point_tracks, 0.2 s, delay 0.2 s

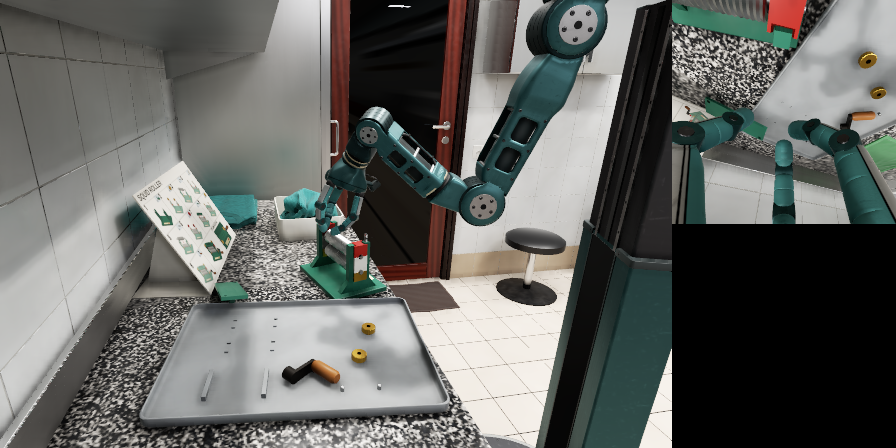R -15 6 928, -35 93 14, 17 21 -96, 30, tips 0 -43 153, 12 7 153, -12 7 152. Base. Camera 1358, 1 -94 -33
0: (346.9, 175.2, 0.912)
1: (326.5, 223.2, 0.953)
2: (329.9, 228.0, 0.904)
3: (0.000, -0.043, 0.153)
4: (0.012, 0.007, 0.153)
5: (-0.012, 0.007, 0.152)
base: (0.000, 0.000, 0.000)

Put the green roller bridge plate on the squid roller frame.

0: (328.3, 185.9, 0.885)
1: (294.6, 228.6, 0.915)
2: (289.7, 228.1, 0.865)
5: (-0.012, 0.007, 0.153)
